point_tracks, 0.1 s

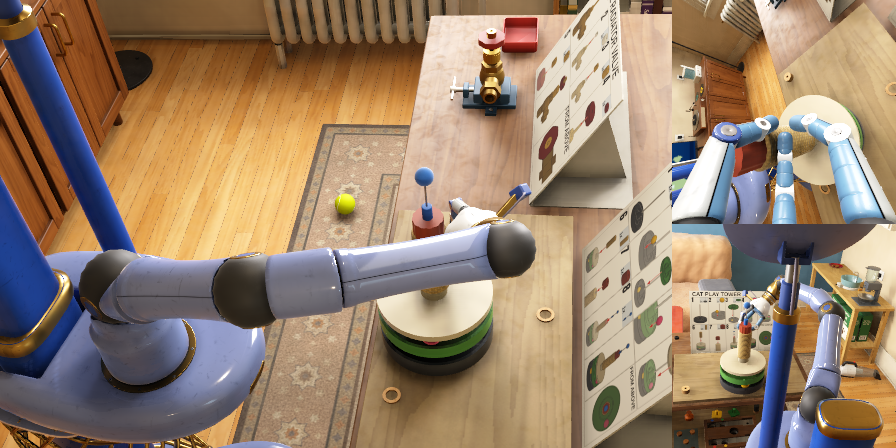R 189 14 1433, -11 -7 99, 31 95 10, 13, tips 0 -16 147, 13 8 147, -10 7 146. Base. Camera 1311, -13 -69 -71
0: (478.7, 239.0, 1.314)
1: (455.3, 222.1, 1.432)
2: (461.7, 242.5, 1.435)
3: (0.000, -0.016, 0.147)
4: (0.013, 0.008, 0.147)
5: (-0.010, 0.007, 0.146)
base: (0.000, 0.000, 0.000)

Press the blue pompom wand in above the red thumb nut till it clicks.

0: (477.6, 237.8, 1.315)
1: (453.8, 219.1, 1.432)
2: (461.3, 243.2, 1.436)
4: (0.014, 0.008, 0.146)
5: (-0.020, 0.007, 0.148)
